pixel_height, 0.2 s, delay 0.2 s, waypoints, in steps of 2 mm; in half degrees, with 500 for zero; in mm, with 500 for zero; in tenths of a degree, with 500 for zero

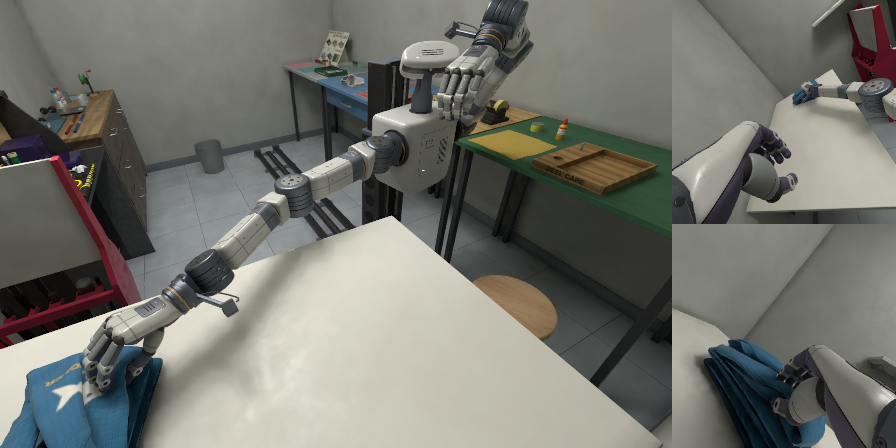R -382 492 277, -43 70 -57, -42 -72 -56, 19, tips 15 29 125, 22 63 126, 4 63 125, -12 63 122, -28 64 109. L 234 219 696, -17 97 -19, 68 25 69, 22, tips 15 -28 124, 21 -66 125, 4 -65 125, -13 -67 121, -28 -68 109. Base. Camera 1362, -3 58 81, 100 5 0

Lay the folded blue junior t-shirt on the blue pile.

R112379436500500500506t500498500i500504500m500503500r500505500l500505500 L449113571499500500501t500501500i500499500m500500500r500500500l500501500 B500500500
